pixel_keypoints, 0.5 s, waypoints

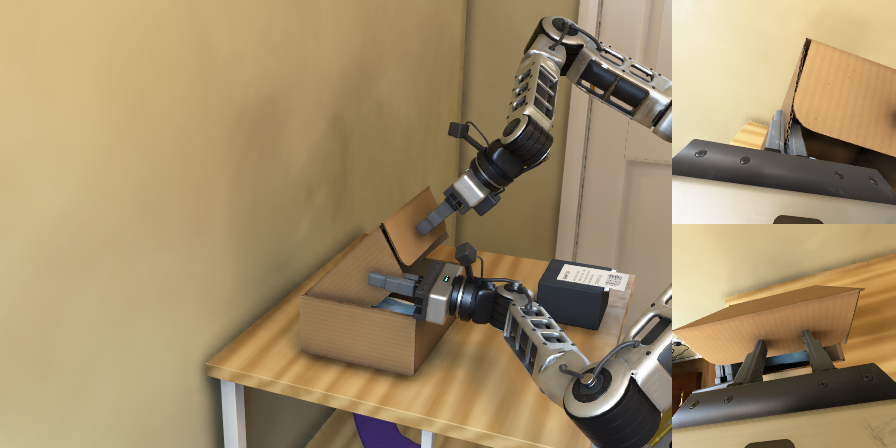R 154 -4 1317, -63 58 51, 41 -30 86, 50. L 64 83 1246, -94 -20 29, 34 -37 86, 3. Base. Camera 652, 0 -94 -34

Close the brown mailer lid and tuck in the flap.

R643433503583511502597489504 L615602501543571503538583499 B500500500
